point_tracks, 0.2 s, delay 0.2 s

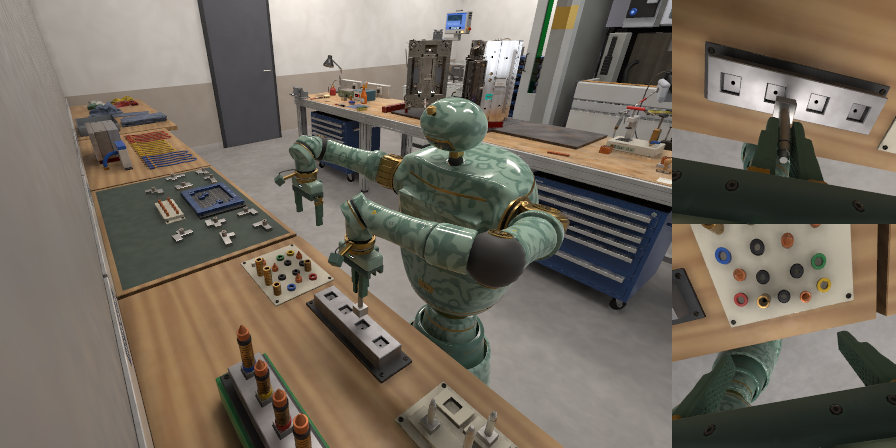R -86 -30 1135, 2 88 48, -58 -38 72, 110. L 59 161 865, 4 88 47, -58 -37 73, 13. Base. Camera 700, -2 -88 -48
0: (305.7, 178.7, 1.077)
1: (319.2, 221.4, 1.088)
2: (297.9, 206.8, 1.182)
10: (359.1, 247.1, 0.808)
11: (355.1, 285.3, 0.877)
12: (363.6, 292.2, 0.853)
base: (0.000, 0.000, 0.000)

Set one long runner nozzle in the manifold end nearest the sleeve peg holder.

0: (305.8, 178.6, 1.077)
1: (319.2, 221.3, 1.088)
2: (298.0, 206.7, 1.182)
10: (332.0, 228.0, 0.872)
11: (331.4, 266.1, 0.937)
12: (335.8, 269.7, 0.922)
